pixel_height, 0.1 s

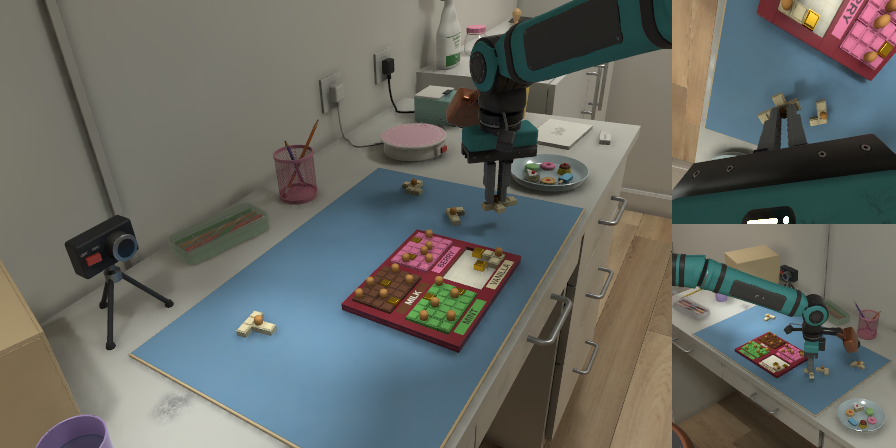R 234 456 851, 0 100 0, -100 0 -7, 10. Camera 527, -4 50 87, 100 9 0

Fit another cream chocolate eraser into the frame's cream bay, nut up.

R494200073500550500490
